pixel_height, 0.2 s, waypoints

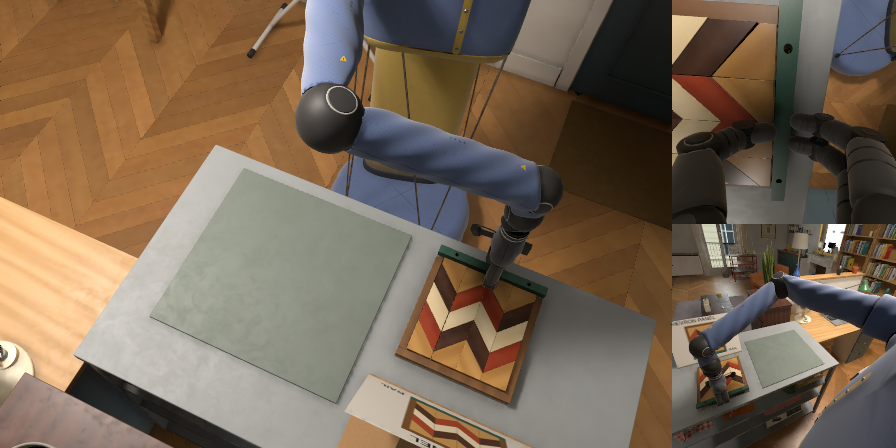R 397 1365 636, -1 100 -1, 42 1 91, 14, tips 0 -20 159, 15 16 160, -15 16 161. Camera 1411, 1 88 48, 100 -2 0

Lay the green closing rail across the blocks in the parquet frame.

R492268042500500500486t500505497i500496498m500496498
